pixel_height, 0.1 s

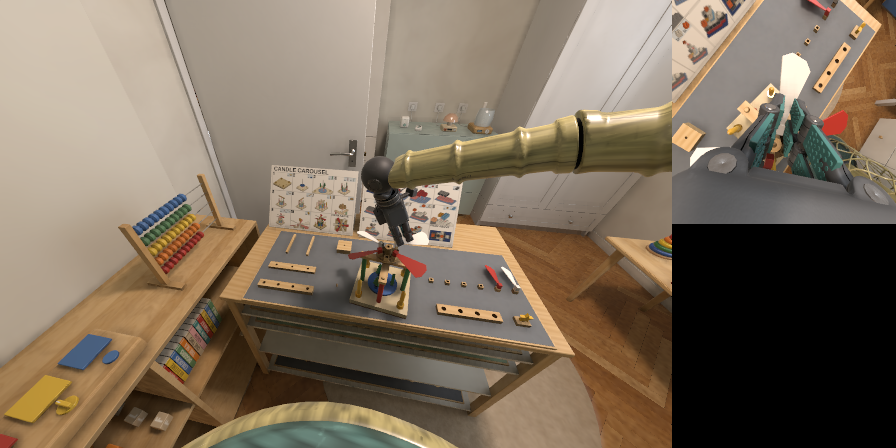R 201 444 512, 42 90 7, 17 -1 -98, 11. Base. Camera 701, 0 61 79, 100 0 0

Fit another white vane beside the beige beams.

R401238248500499501495 B500500500
